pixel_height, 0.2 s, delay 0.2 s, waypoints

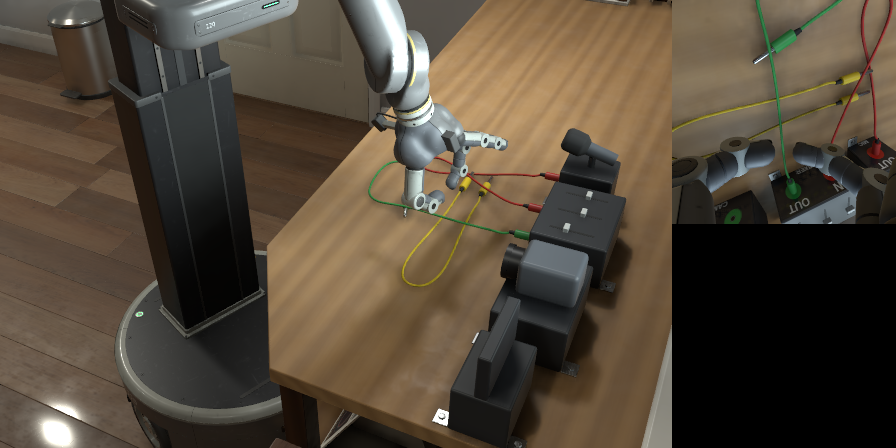R 155 773 1071, 32 94 12, 66 -31 69, 17, tips 0 -21 158, 30 123 159, 0 19 160, -30 124 157. Base. Camera 856, -2 61 79, 100 4 0

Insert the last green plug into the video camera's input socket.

R426177087498550519501t500500500i500502499m500499500r500500500 B500500500
